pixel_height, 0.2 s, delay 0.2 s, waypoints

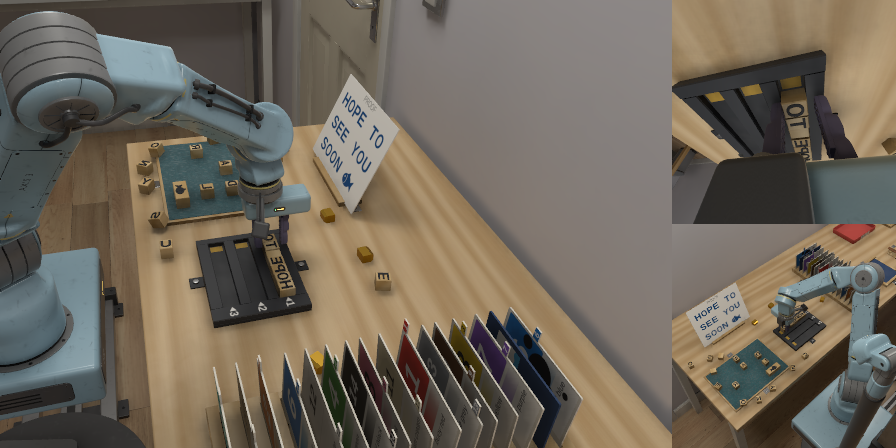R -94 611 812, 0 100 0, 95 0 31, 31. Camera 632, 3 58 82, 100 -5 0

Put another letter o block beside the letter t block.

R261235027499500499499
